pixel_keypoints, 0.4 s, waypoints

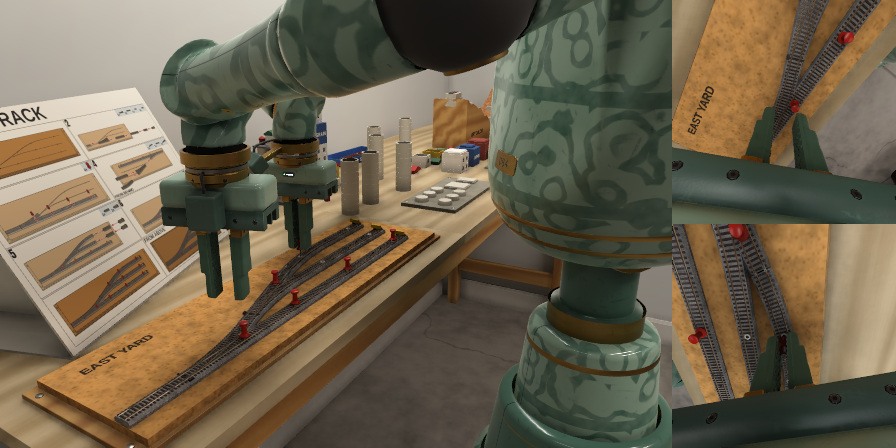R -55 24 837, 3 95 32, -92 -10 38, 9. L -117 67 602, 2 95 32, 97 5 -22, 21. Base. Camera 318, -3 -95 -31

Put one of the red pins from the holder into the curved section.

R460414502469531504458527500 L381430502409592500375588501 B500500500
